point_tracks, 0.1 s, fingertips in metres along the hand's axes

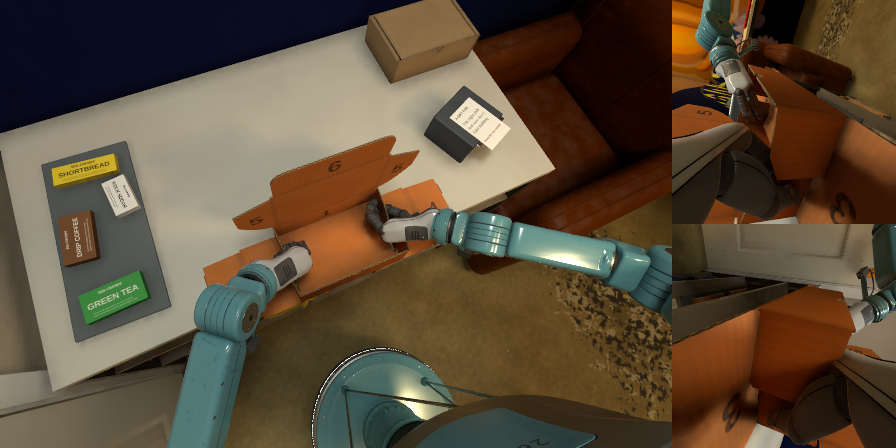R 89 -33 733, -40 -53 75, -90 38 -21, 0, tips 15 41 123, 21 52 125, 1 52 124. L -100 59 686, -27 -18 94, -91 38 -19, 0, tips 15 -40 124, 20 -52 126, 5 -52 125. Base. Camera 1454, 8 -32 -95
0: (409.5, 239.4, 0.642)
1: (381.8, 205.3, 0.735)
2: (373.4, 208.9, 0.731)
3 thumb: (0.015, 0.041, 0.123)
4 index: (0.021, 0.052, 0.125)
5 middle: (0.001, 0.052, 0.124)
10: (293.9, 272.2, 0.573)
11: (279.1, 255.2, 0.684)
12: (288.6, 251.1, 0.688)
13 thumb: (0.015, -0.040, 0.124)
14 index: (0.020, -0.052, 0.126)
15 middle: (0.005, -0.052, 0.125)
base: (0.000, 0.000, 0.000)

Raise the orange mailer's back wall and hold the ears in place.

0: (409.0, 239.4, 0.648)
1: (381.5, 204.6, 0.739)
2: (373.1, 208.2, 0.735)
3 thumb: (0.022, 0.077, 0.102)
4 index: (0.019, 0.027, 0.110)
5 middle: (0.005, 0.041, 0.118)
10: (293.5, 271.7, 0.573)
11: (278.7, 254.8, 0.684)
12: (288.3, 250.7, 0.688)
13 thumb: (0.024, -0.069, 0.110)
14 index: (0.019, -0.032, 0.116)
15 middle: (0.005, -0.044, 0.121)
